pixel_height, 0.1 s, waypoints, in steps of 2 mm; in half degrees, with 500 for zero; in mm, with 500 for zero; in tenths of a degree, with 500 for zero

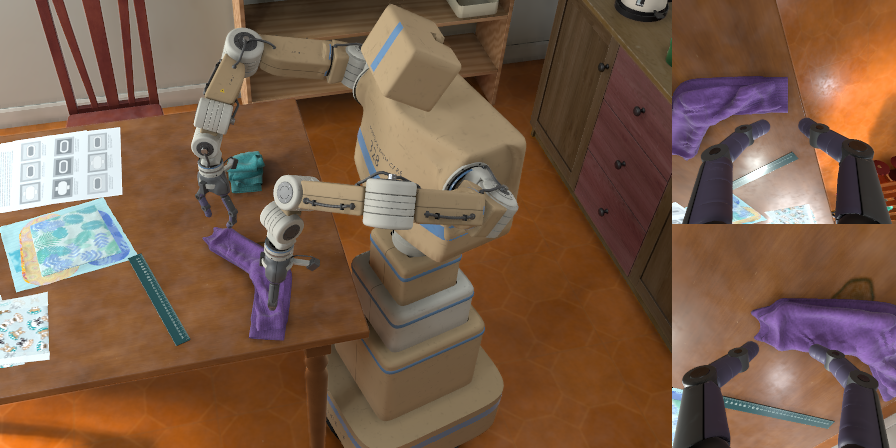R -281 1412 1389, 2 100 -8, 80 -7 -60, 54, tips 0 -35 146, 0 35 147. L -124 1344 1084, -12 99 0, -4 0 -100, 30, tips 0 24 146, 0 -23 147. Base. Camera 2265, 1 72 70, 100 -1 0

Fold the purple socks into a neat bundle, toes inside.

R218216427499499499501t500500500i500500500 L272294461500500500501t500500500i500499500 B504508528
